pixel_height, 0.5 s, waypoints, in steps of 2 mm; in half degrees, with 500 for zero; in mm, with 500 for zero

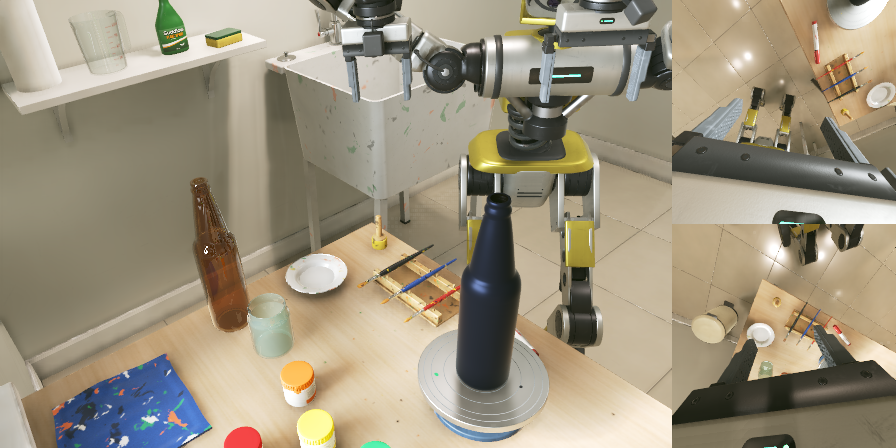R 52 351 930, 4 100 -2, 98 -5 -21, 80. L 345 314 774, 0 100 0, -99 0 14, 110. Camera 1430, -4 55 83, 100 8 0

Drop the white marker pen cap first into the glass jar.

R383141493499549464470 L587091558
